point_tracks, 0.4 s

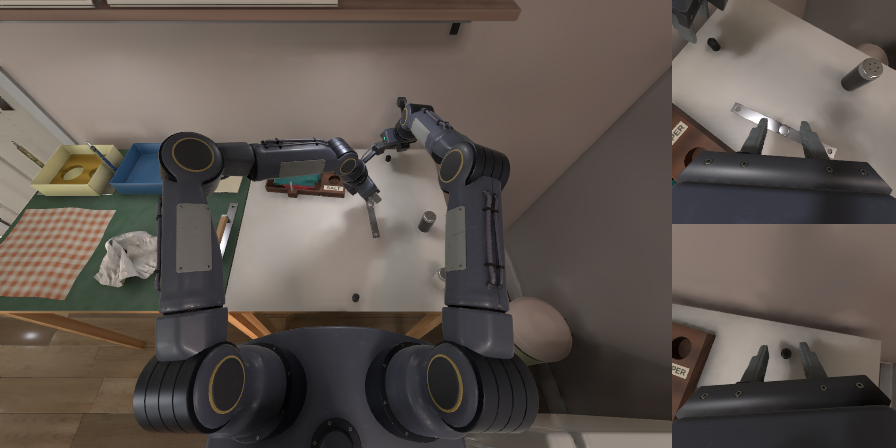R 190 -270 953, -13 7 99, 96 -22 14, 44. L 111 -94 825, 46 28 84, 44 75 -49, 46. Base. Head 0 57. Camera 718, 0 -54 -84
0: (402.1, 132.2, 0.834)
1: (380.6, 147.4, 0.948)
2: (397.8, 144.1, 0.958)
10: (356.0, 174.8, 0.723)
11: (377.1, 199.6, 0.808)
12: (366.1, 184.5, 0.841)
base: (0.000, 0.000, 0.000)
head: (-0.001, 0.994)

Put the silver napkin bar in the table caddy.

10: (355.8, 175.7, 0.728)
11: (376.8, 200.3, 0.813)
12: (365.9, 185.2, 0.845)
head: (0.001, 0.993)
